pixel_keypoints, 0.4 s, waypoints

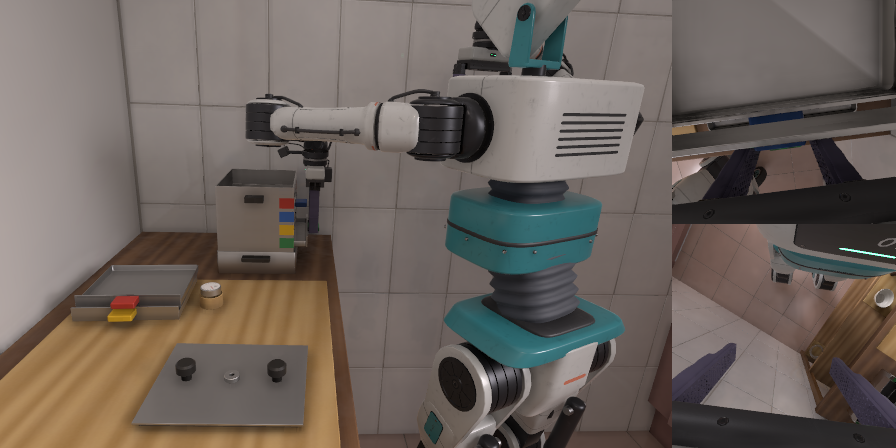R 345 -252 1068, -4 95 30, -89 10 -45, 128. L -63 1 1192, -5 95 30, -7 -30 95, 62. Base. Camera 460, 4 -95 -30

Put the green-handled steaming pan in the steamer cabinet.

R645269500 L471436497463494493463506499 B500500500
